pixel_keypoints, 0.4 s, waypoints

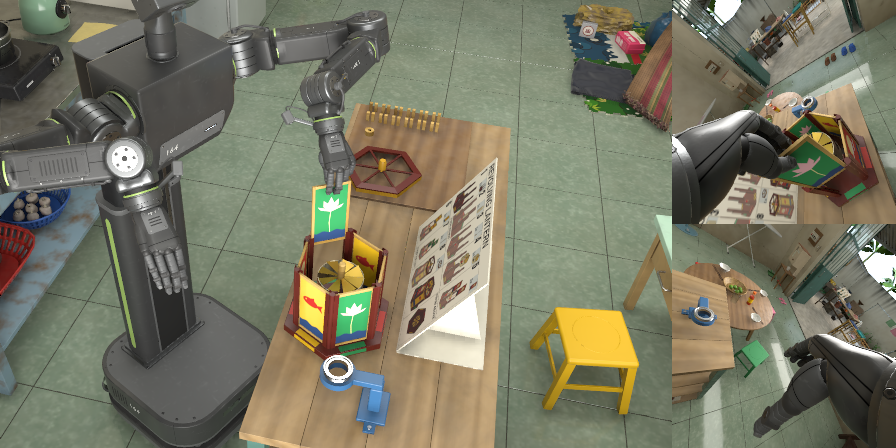R -288 73 1241, -6 74 67, 53 59 -60, 81, tips 13 -10 103, 18 89 104, 3 90 105, -11 90 102, -24 88 86. L -11 -76 1489, -2 75 66, -34 -63 70, 1, tips 13 -33 104, 20 -46 105, 6 -46 105, -8 -34 48, -18 -35 43. Base. Camera 2102, 6 -74 -67

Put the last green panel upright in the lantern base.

R328484500324534500347589500t500500500 L491431547490494543492500546t502490497i498506498m499505497r500499499l501501501 B500500499
